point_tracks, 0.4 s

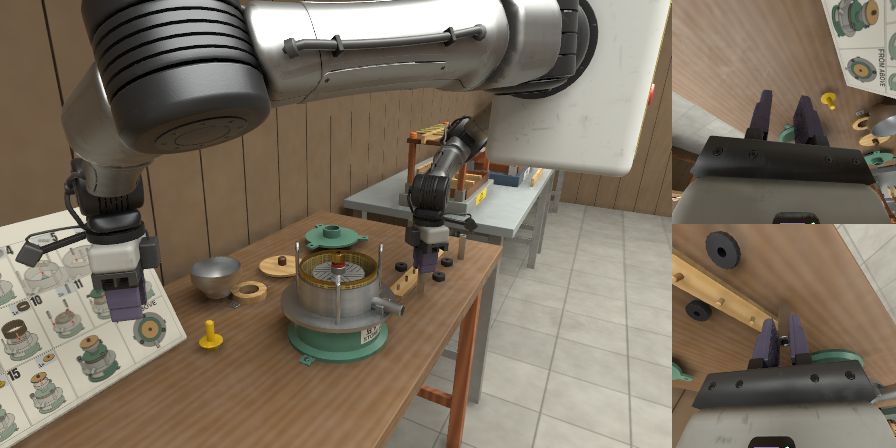R 202 94 1013, -1 94 33, 34 32 -88, 16. L -289 112 619, -1 94 34, -24 -33 91, 30. Base. Camera 505, 1 -94 -34
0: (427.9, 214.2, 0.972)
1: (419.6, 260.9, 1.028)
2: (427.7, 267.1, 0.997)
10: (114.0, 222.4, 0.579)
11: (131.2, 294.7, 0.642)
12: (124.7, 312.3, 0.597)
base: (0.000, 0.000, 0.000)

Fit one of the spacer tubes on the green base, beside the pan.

0: (426.7, 183.9, 0.939)
1: (419.9, 235.1, 0.988)
2: (424.7, 238.3, 0.970)
10: (114.1, 222.3, 0.579)
11: (131.3, 294.6, 0.642)
12: (124.8, 312.1, 0.597)
